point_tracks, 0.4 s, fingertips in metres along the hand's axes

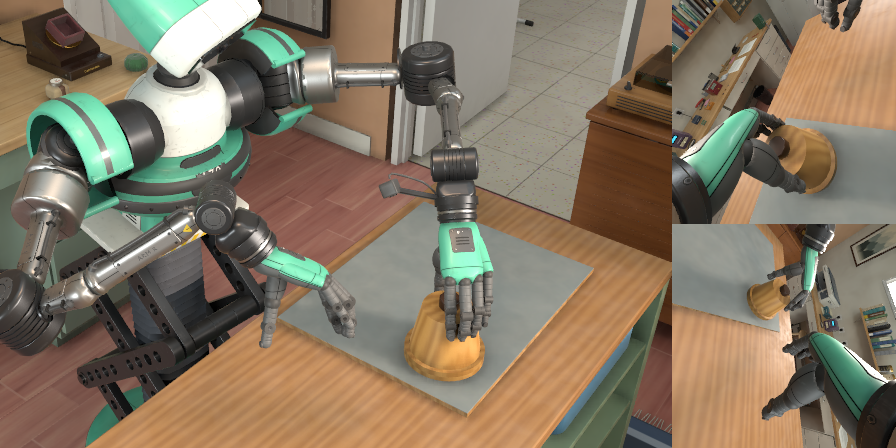R -43 148 1292, 8 97 25, 96 -14 26, 93, tips 15 -8 124, 21 98 127, 4 102 125, -12 102 122, -27 100 104. L 170 131 1435, -4 83 55, -13 -55 83, 92, tips 15 6 125, 21 -100 126, 5 -102 125, -12 -99 122, -27 -99 105. Base. Camera 1877, 3 -83 -55
0: (296.2, 246.9, 1.262)
1: (263.8, 338.0, 1.277)
2: (343.4, 323.6, 1.306)
3 thumb: (0.015, -0.008, 0.124)
4 index: (0.021, 0.098, 0.127)
5 middle: (0.004, 0.102, 0.125)
6 ring: (-0.012, 0.102, 0.122)
7 little: (-0.027, 0.100, 0.104)
10: (454.7, 244.3, 1.369)
11: (438.1, 286.8, 1.481)
12: (454.9, 332.6, 1.389)
13 thumb: (0.015, 0.006, 0.125)
14 index: (0.021, -0.100, 0.126)
15 middle: (0.005, -0.102, 0.125)
16 ring: (-0.012, -0.099, 0.122)
17 little: (-0.027, -0.099, 0.105)
base: (0.000, 0.000, 0.000)

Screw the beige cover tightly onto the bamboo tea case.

0: (296.3, 247.0, 1.262)
1: (263.6, 338.1, 1.277)
2: (343.7, 323.7, 1.306)
4 index: (0.021, 0.102, 0.126)
7 little: (-0.028, 0.102, 0.104)
10: (456.4, 245.8, 1.367)
11: (416.4, 296.8, 1.459)
12: (480.8, 324.6, 1.408)
13 thumb: (0.015, 0.007, 0.125)
14 index: (0.021, -0.101, 0.126)
15 middle: (0.005, -0.103, 0.125)
